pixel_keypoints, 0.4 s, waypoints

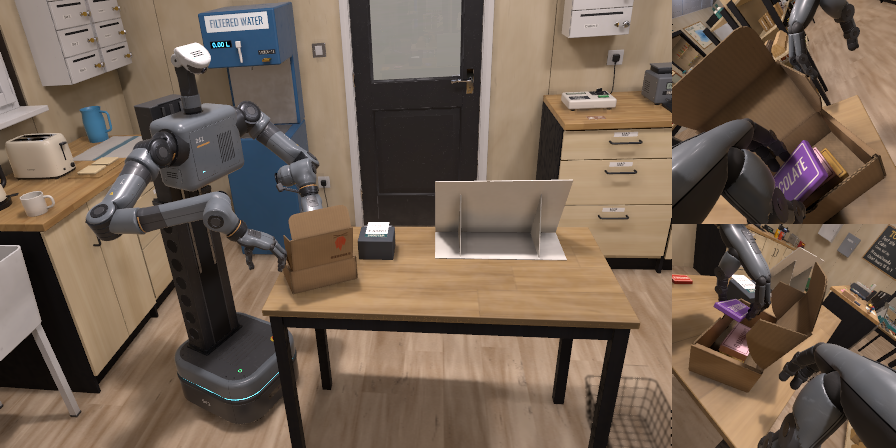R -208 117 1564, 8 84 53, 99 -12 5, 68, tips 17 4 124, 27 89 125, 6 89 125, -16 89 121. L -76 43 1726, 8 89 45, -27 -41 87, 48, tips 17 -15 123, 27 -81 125, 6 -78 124, -15 -74 121. Base. Camera 1725, -8 -89 -44

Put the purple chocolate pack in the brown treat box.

R423507500413560500445554500t500500500i500500500m500500500r500500500 L472473491473517488477528495t502487498i499511499m500502499r500499500 B500500500
